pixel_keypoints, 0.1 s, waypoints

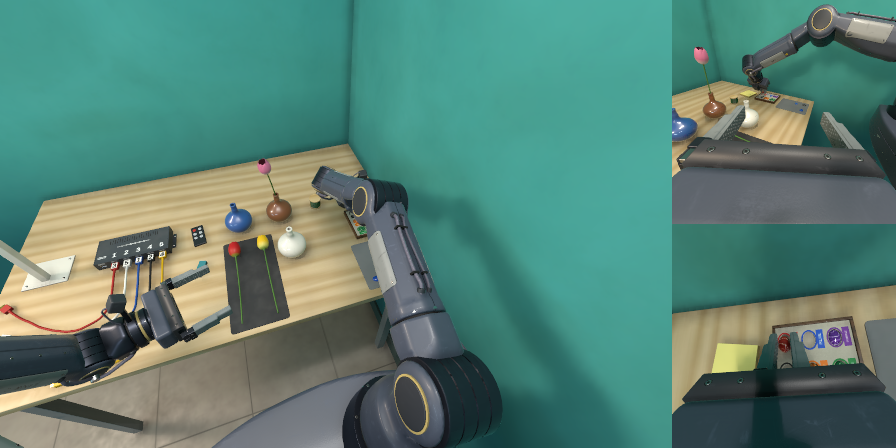R 102 -66 1028, 59 28 75, 33 77 -54, 17. L -257 140 611, 79 -40 47, 61 60 -51, 110. Camera 775, 0 -65 -76

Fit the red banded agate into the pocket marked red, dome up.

R509455509528468505530477511 L316644501391632501366566501
